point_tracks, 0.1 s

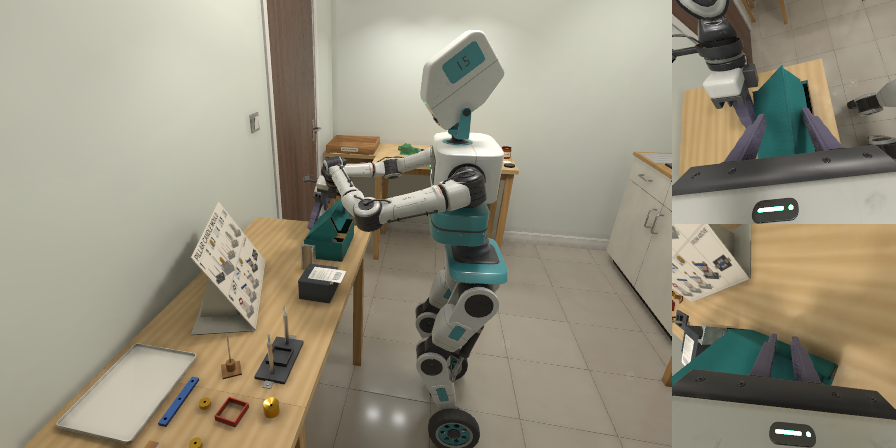R -106 12 1744, -29 95 -14, 7 16 98, 27. L -3 -63 1666, 2 56 83, 97 20 -16, 68. Base. Camera 810, -1 -91 -42
0: (318.6, 199.7, 1.761)
1: (309.6, 225.0, 1.721)
2: (311.0, 226.7, 1.768)
10: (333.5, 189.1, 1.567)
11: (344.6, 209.7, 1.659)
12: (323.9, 205.4, 1.673)
base: (0.000, 0.000, 0.000)

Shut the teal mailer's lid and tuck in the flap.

0: (318.9, 199.9, 1.761)
1: (309.9, 225.2, 1.722)
2: (311.3, 227.0, 1.768)
10: (336.5, 192.1, 1.568)
11: (344.9, 212.9, 1.664)
12: (324.6, 207.0, 1.674)
